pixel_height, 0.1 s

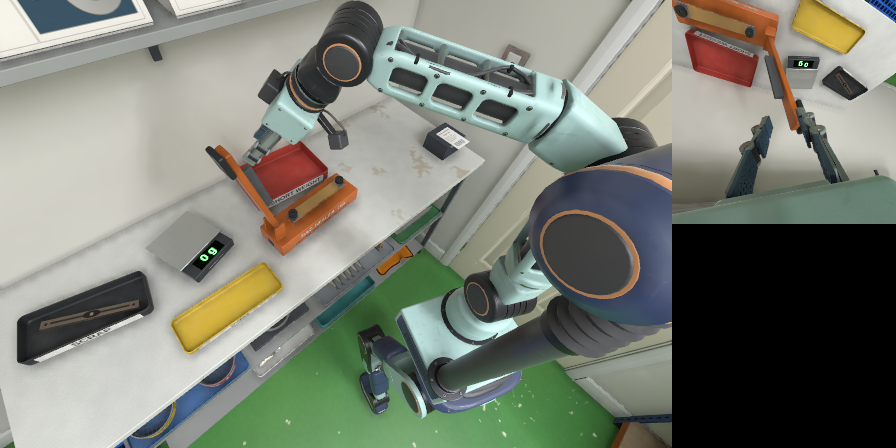R -121 397 446, -53 80 28, -26 16 -95, 44. Base. Camera 873, 5 82 57, 100 -6 0

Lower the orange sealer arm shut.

R246141496506490504500 B500500500
